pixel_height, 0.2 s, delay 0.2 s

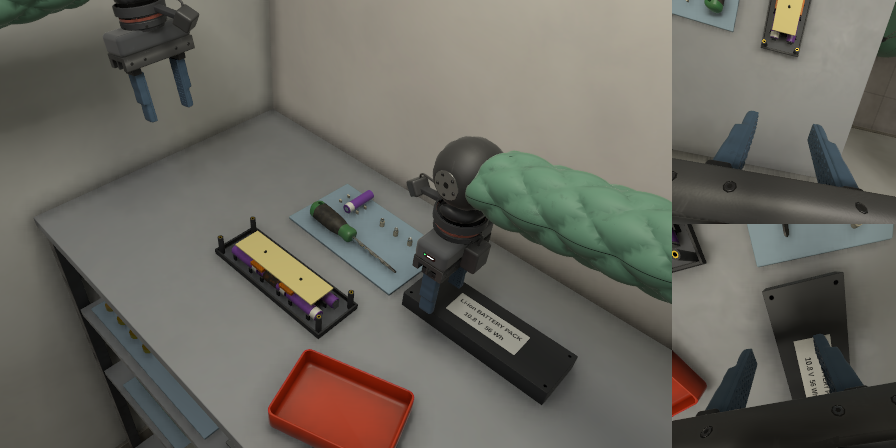R 174 629 564, 0 100 0, 70 0 72, 59. L -235 470 779, 15 98 -13, -70 1 -72, 52. Base. Camera 698, 2 67 74, 100 -4 0

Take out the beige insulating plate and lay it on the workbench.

R360263079 L167105228500500500500 B500500500
